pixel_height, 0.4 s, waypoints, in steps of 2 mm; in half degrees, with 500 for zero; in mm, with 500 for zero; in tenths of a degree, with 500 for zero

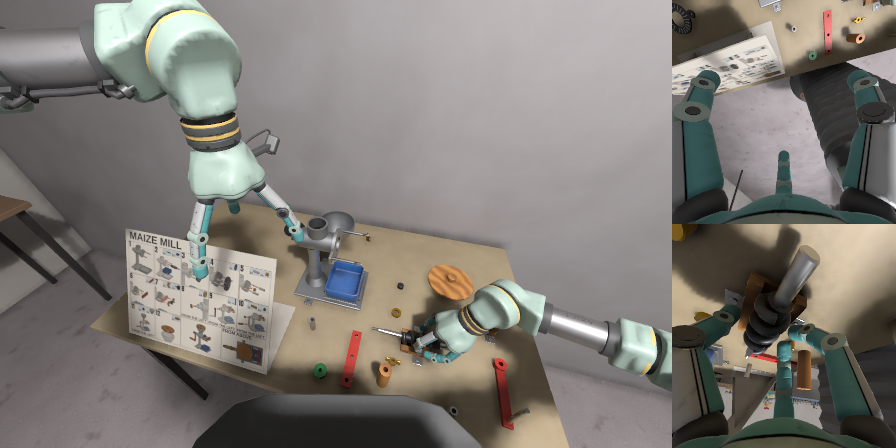R 222 648 277, -44 90 2, -29 -12 -95, 43, tips 0 -61 147, 12 7 147, -12 7 147. L -142 267 289, 0 100 0, 100 0 -1, 142, tips 0 82 147, 71 -41 147, -71 -41 147. Base. Camera 1466, 0 65 76, 100 0 0

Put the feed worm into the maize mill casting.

R421346405500500500500t500500500i502499500m499500500 L245233600 B500500500
